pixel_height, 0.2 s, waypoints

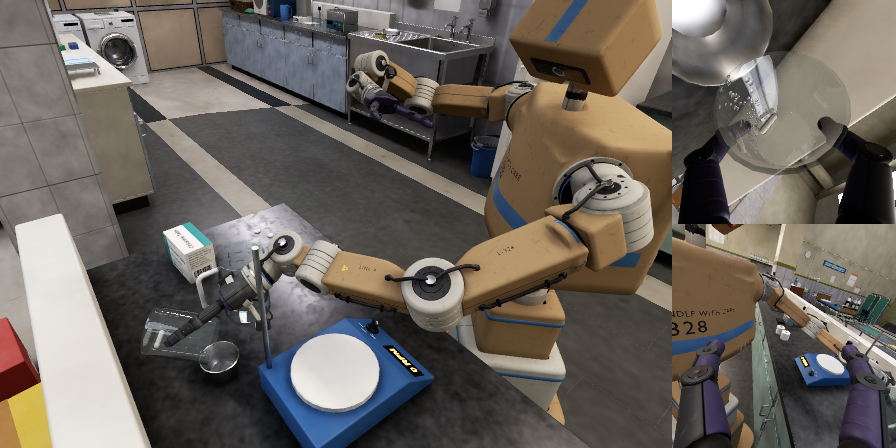R 160 321 933, 36 7 -93, -90 -23 -37, 126, tips 0 -74 146, 0 74 147. L -266 555 492, -79 41 -45, 13 -61 -78, 74, tips 0 46 145, 0 -45 146. Camera 659, 1 55 84, 100 -1 0

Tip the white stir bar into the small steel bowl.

R402120338 L180333106499498509486t500469494i500543489
